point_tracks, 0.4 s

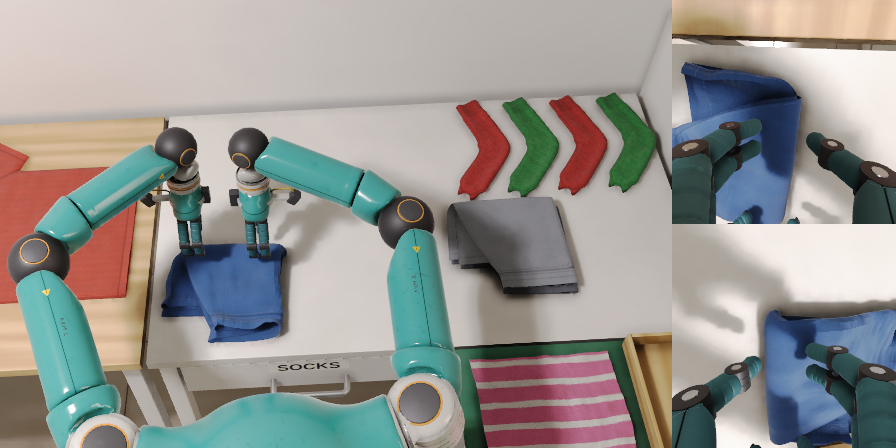R -144 30 1621, 2 68 73, 4 73 -68, 42, tips 0 -30 146, 12 29 146, -12 29 146. L -269 27 1627, 2 67 74, -4 -74 67, 43, tips 0 30 145, 12 -29 146, -12 -29 146. Base. Camera 1377, -2 -60 -80
0: (254.0, 194.6, 1.533)
1: (260.0, 226.9, 1.642)
2: (259.3, 251.0, 1.600)
3: (0.000, -0.030, 0.146)
4: (0.012, 0.029, 0.146)
5: (-0.012, 0.029, 0.146)
10: (185.6, 193.5, 1.539)
11: (196.4, 225.0, 1.648)
12: (194.1, 249.4, 1.606)
13: (0.000, 0.030, 0.145)
14: (0.012, -0.029, 0.146)
15: (-0.012, -0.029, 0.146)
base: (0.000, 0.000, 0.000)

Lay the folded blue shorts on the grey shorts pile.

0: (255.0, 199.3, 1.546)
1: (260.8, 231.1, 1.655)
2: (260.1, 255.1, 1.613)
3: (0.000, -0.031, 0.145)
10: (187.0, 199.2, 1.552)
11: (197.6, 230.0, 1.662)
12: (195.4, 254.5, 1.619)
14: (0.012, -0.029, 0.147)
15: (-0.012, -0.029, 0.147)
